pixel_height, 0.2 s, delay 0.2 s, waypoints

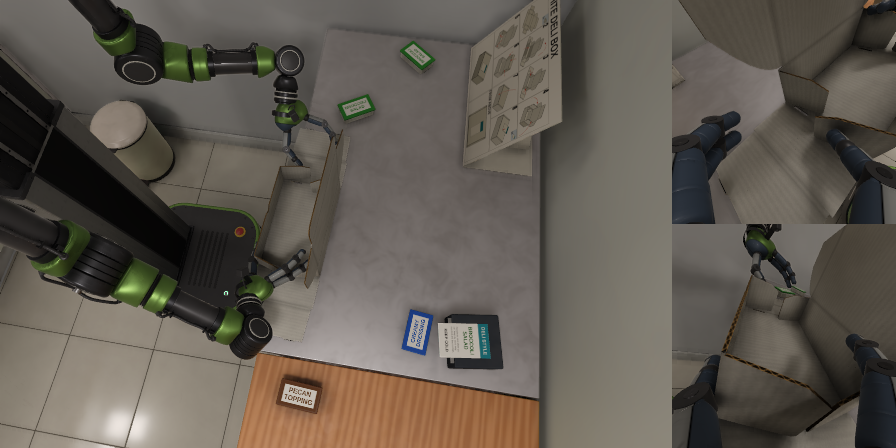R -163 1033 296, 45 21 87, 83 -45 -33, 126, tips 0 -77 145, 12 74 146, -12 91 137. L -75 1008 569, 53 58 -61, -83 25 -49, 94, tips 0 56 146, 12 -55 147, -12 -55 146. Base. Camera 1084, -2 94 34, 100 2 0

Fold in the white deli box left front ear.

R278251044503498506499t500503501i500500500m500485508 L315167070500500500499t500500499i500500500m500500500 B500500500
